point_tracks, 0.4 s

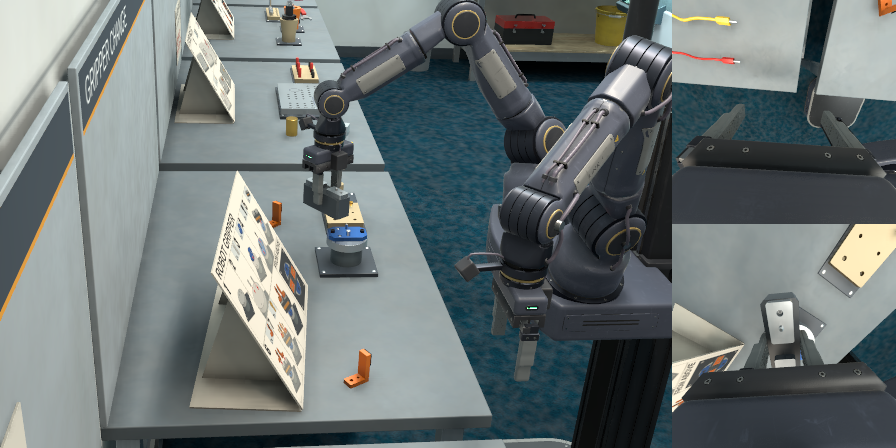R -21 -62 1892, -5 90 44, 73 -27 63, 40. L 262 188 1282, -4 90 43, -11 -44 89, 110. Base. Camera 921, 5 -90 -43
0: (328.0, 144.3, 1.840)
1: (315.4, 198.2, 1.873)
2: (335.2, 191.6, 1.911)
10: (520.1, 278.7, 1.230)
11: (497.0, 324.6, 1.340)
12: (522.2, 373.8, 1.224)
base: (0.000, 0.000, 0.000)

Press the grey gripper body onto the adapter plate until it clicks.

0: (351.1, 154.7, 1.822)
1: (343.3, 205.7, 1.873)
2: (352.4, 205.7, 1.876)
10: (520.4, 278.9, 1.230)
11: (497.2, 324.9, 1.340)
12: (522.4, 374.0, 1.224)
